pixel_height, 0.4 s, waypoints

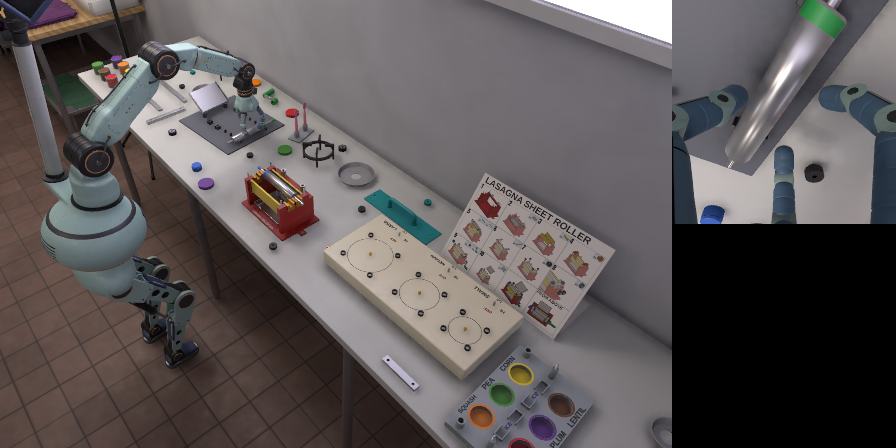R -351 1193 1823, 0 100 0, 72 0 -69, 62, tips 0 -39 147, 33 19 147, -33 19 147. Base. Camera 1250, 0 69 72, 100 0 0

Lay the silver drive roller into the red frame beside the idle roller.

R249133025500501500501t500500500i500500500m499500501 B500500500
